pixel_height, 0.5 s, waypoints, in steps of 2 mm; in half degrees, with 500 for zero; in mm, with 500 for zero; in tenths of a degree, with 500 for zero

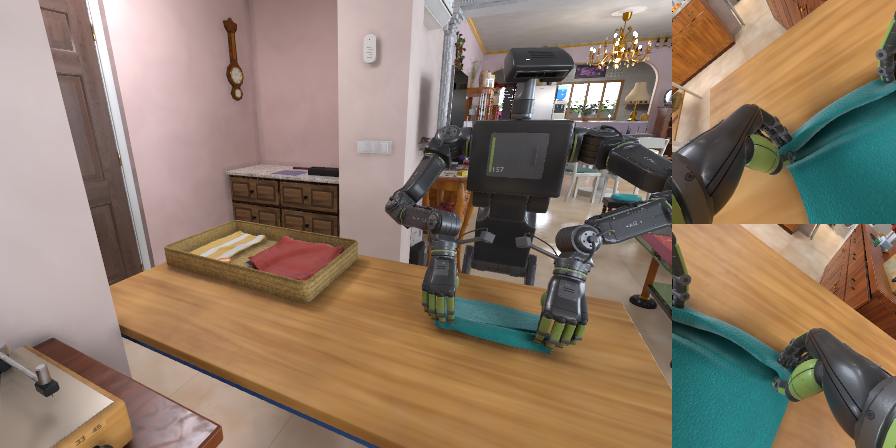R 275 464 711, 18 98 4, -43 12 -89, 22, tips 15 28 124, 21 65 125, 4 66 125, -13 66 121, -27 68 109. L 449 464 623, -7 98 17, 46 -12 88, 13, tips 15 -32 125, 21 -60 126, 4 -60 125, -12 -55 121, -28 -57 109. Base. Camera 1295, 0 31 95, 100 1 0

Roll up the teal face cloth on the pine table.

R449309417505500498501t500500500m500499500r500500500 L541331417504500498496t500498500i500502500m500503500r500501500l500501500 B500500500
